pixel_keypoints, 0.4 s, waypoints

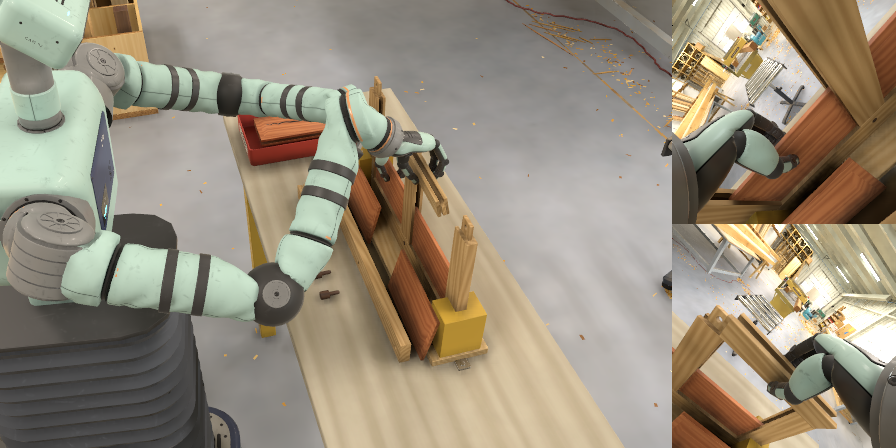R 148 -82 1237, 23 68 70, 93 -36 4, 15, tips 13 25 104, 18 53 105, 4 53 105. L 117 -99 1522, 1 74 67, -97 16 -16, 9, tips 13 -29 103, 17 -51 104, 4 -51 104. Base. Camera 1075, 0 -75 -67

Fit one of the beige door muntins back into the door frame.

R579345501585430501596423501t502516495i499490497m500494498 L557358500550429501559427500t500493498i500504499m500502499 B500500500
